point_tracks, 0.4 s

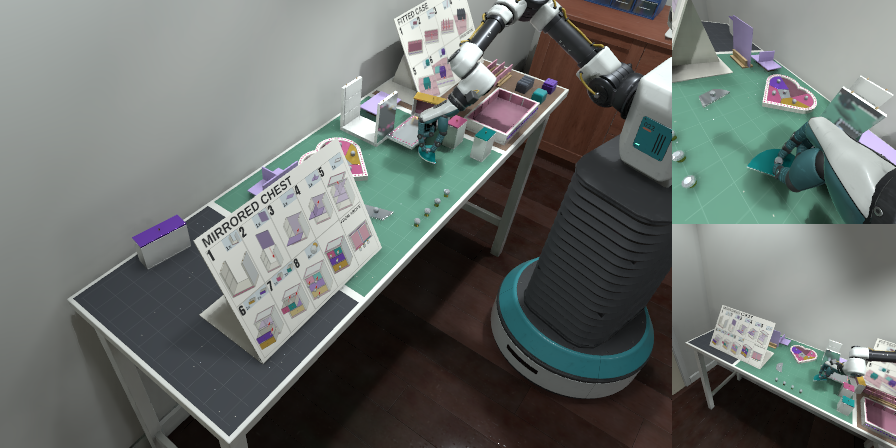R 262 -217 1556, -8 90 43, -98 -14 12, 2, tips 15 35 124, 16 59 125, 7 45 64, -10 42 58, -22 41 52. Base. Camera 997, 3 -71 -70
0: (434.3, 104.0, 1.504)
1: (431.6, 146.7, 1.554)
2: (423.7, 145.7, 1.557)
3: (0.015, 0.035, 0.124)
4: (0.016, 0.059, 0.125)
5: (0.007, 0.045, 0.064)
6: (-0.010, 0.042, 0.058)
7: (-0.022, 0.041, 0.052)
base: (0.000, 0.000, 0.000)

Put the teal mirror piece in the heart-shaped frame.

0: (434.8, 103.4, 1.506)
1: (431.6, 146.0, 1.556)
2: (424.4, 145.1, 1.558)
3: (0.016, 0.041, 0.122)
4: (0.017, 0.052, 0.123)
6: (-0.011, 0.041, 0.058)
7: (-0.021, 0.040, 0.053)
base: (0.019, 0.011, 0.000)
